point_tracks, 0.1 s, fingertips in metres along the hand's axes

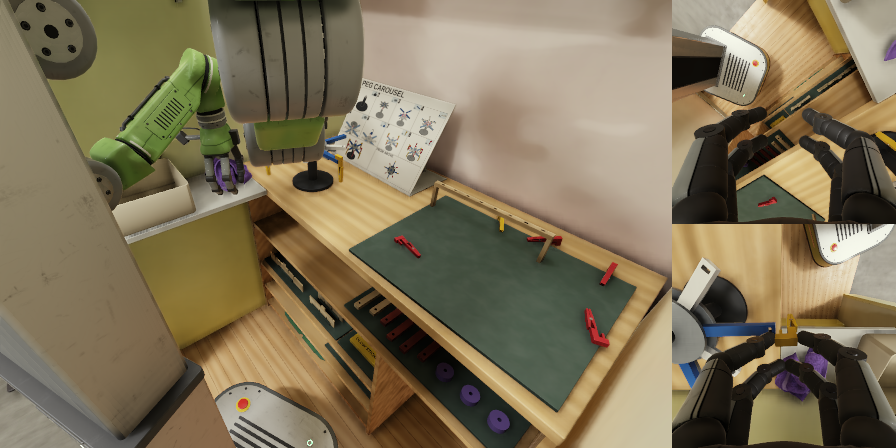R -206 -232 960, -8 77 63, -75 36 -55, 22, tips 18 -16 147, 18 22 147, -18 8 146, -18 -6 146. L -261 -99 807, 5 80 59, 3 -60 80, 39, tips 18 27 147, 18 -27 146, -18 -27 147, -18 27 146. Base. Camera 558, 0 -80 -60
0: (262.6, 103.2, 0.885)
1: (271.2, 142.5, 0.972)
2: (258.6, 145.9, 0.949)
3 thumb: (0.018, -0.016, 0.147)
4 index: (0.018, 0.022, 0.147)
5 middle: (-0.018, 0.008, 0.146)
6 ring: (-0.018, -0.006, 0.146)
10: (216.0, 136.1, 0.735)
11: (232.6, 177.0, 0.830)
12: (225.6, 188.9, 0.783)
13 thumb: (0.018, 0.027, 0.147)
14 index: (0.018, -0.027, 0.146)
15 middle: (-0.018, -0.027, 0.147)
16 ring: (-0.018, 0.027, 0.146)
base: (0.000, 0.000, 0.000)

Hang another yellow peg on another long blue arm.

0: (263.3, 104.1, 0.887)
1: (269.6, 143.7, 0.970)
2: (261.5, 145.9, 0.955)
3 thumb: (0.018, -0.013, 0.146)
4 index: (0.018, 0.018, 0.146)
5 middle: (-0.018, 0.005, 0.145)
6 ring: (-0.018, -0.002, 0.145)
10: (215.9, 136.1, 0.735)
11: (232.5, 177.0, 0.830)
12: (225.5, 188.9, 0.783)
13 thumb: (0.018, 0.028, 0.146)
